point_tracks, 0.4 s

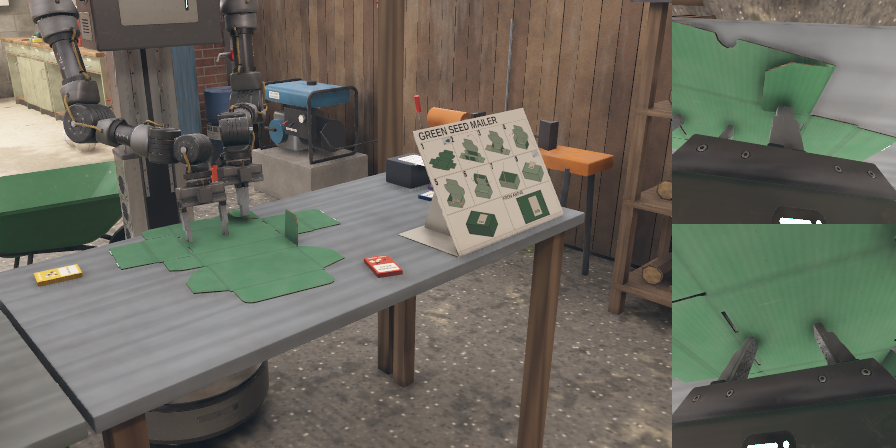R -315 23 1584, 14 98 13, 88 -18 44, 80. L -241 -34 1705, 11 99 11, 88 -15 45, 0. Base. Camera 574, -2 -94 -34
0: (198.3, 184.0, 1.569)
1: (186.5, 236.4, 1.562)
2: (225.8, 228.8, 1.607)
10: (238.0, 164.5, 1.692)
11: (247.3, 209.4, 1.710)
12: (240.1, 210.5, 1.701)
base: (0.000, 0.000, 0.000)

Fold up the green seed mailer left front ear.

0: (199.1, 188.3, 1.573)
1: (187.0, 240.5, 1.567)
2: (226.3, 232.8, 1.611)
10: (248.2, 162.2, 1.633)
11: (266.5, 207.0, 1.662)
12: (244.5, 211.1, 1.635)
